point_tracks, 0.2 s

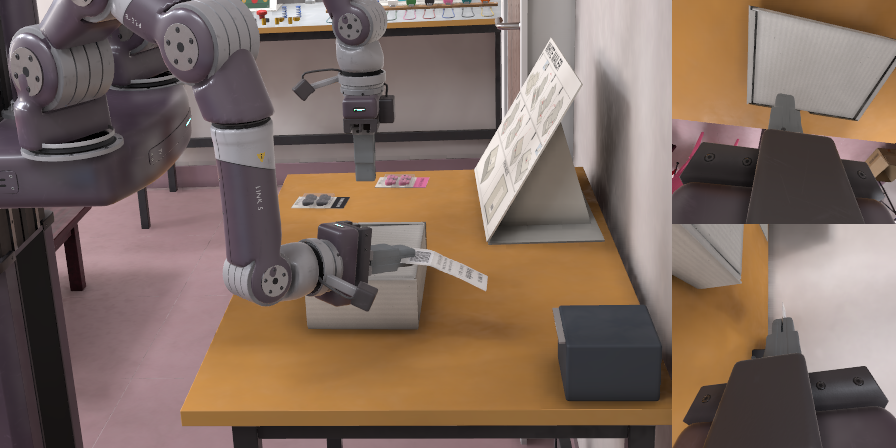R 84 41 1433, 78 -8 62, 7 -98 -21, 0. L 44 -77 1668, 5 94 33, -13 33 -94, 0. Base. Camera 652, -5 -94 -33
0: (326.7, 264.2, 1.358)
1: (399.6, 262.4, 1.435)
2: (400.9, 247.1, 1.430)
10: (361.6, 92.5, 1.628)
11: (363.9, 173.3, 1.658)
12: (365.3, 169.4, 1.677)
base: (0.000, 0.000, 0.000)

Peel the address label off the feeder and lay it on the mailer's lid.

0: (296.6, 251.2, 1.404)
1: (367.9, 250.2, 1.481)
2: (369.2, 235.6, 1.477)
10: (361.6, 92.4, 1.628)
11: (364.0, 173.2, 1.658)
12: (365.4, 169.4, 1.677)
